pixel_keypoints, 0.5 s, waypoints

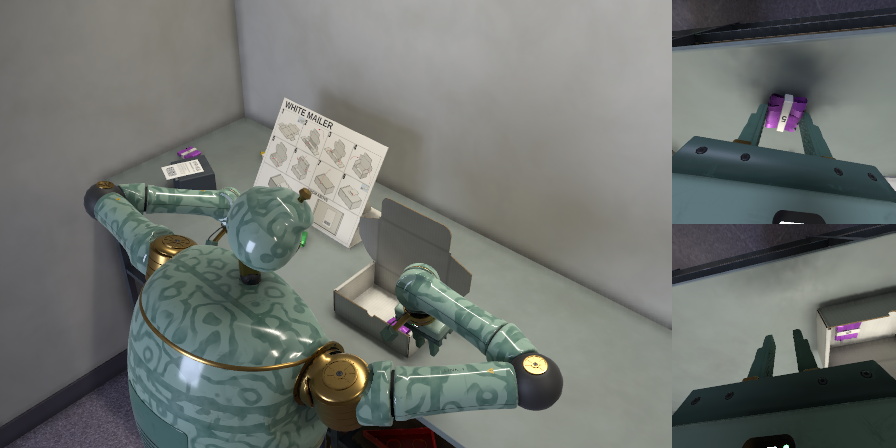R 194 258 1501, 18 66 73, -74 -39 54, 26. L -224 96 1905, 24 70 67, -48 -52 71, 45. Base. Camera 2053, -1 -80 -60

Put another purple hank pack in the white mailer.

R584631500 L426485459435524460445541464 B500500500
